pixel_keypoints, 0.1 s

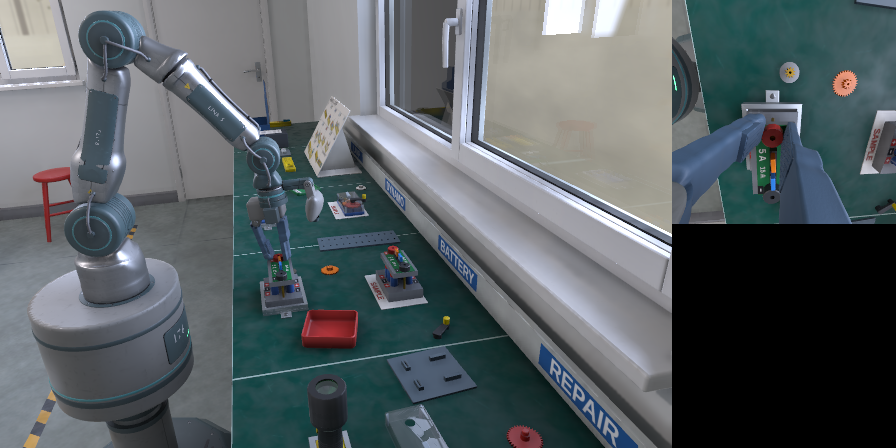R -128 73 1214, 14 92 38, 99 -10 -13, 24. Base. Camera 629, -5 -92 -39

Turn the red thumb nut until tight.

R438475500440545500453543498 B500500500
